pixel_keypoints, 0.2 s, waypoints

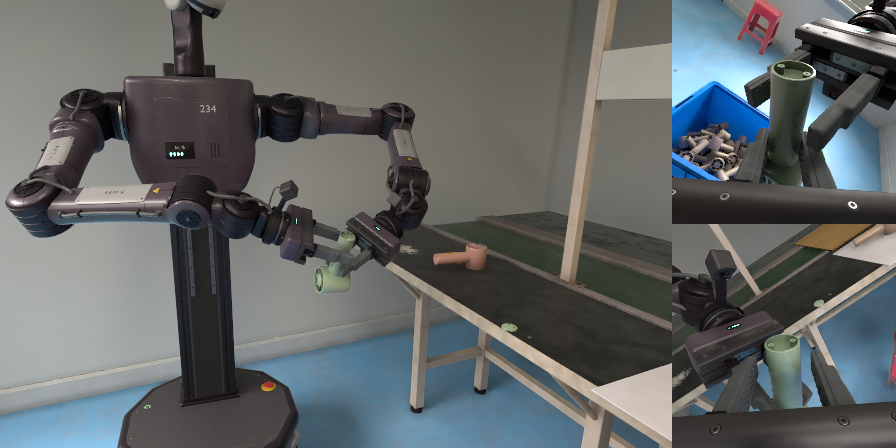R 16 45 854, 91 29 29, 7 59 -80, 51. L 4 79 878, -73 51 -44, -68 -56 48, 28. Camera 406, 1 -97 -25

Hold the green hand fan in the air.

R448507500507527481508542519 L543511500498554492505564507
